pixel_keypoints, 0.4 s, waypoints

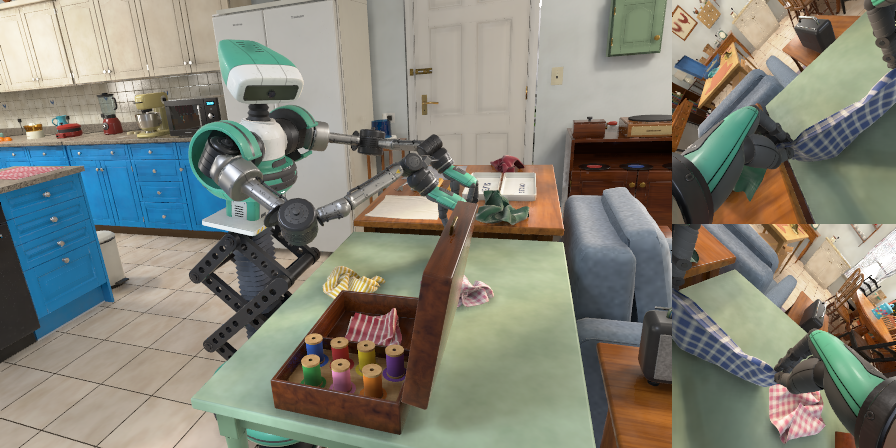R 320 22 1266, 13 95 30, 94 -2 -33, 0, tips 14 37 125, 21 49 125, 4 50 125, -13 47 122, -28 49 109. L 396 -45 1440, 13 94 30, -87 -4 49, 0, tips 15 -38 125, 22 -51 126, 5 -50 126, -12 -47 122, -27 -49 109. Base. Camera 564, -9 -94 -32

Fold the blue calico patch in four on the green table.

R596463522597525520604525520t502515495i499492497m500498499r500500500l500500500 L608434520610489518615489518t500493498i499506499m500503499r500500500l500500500 B500500500
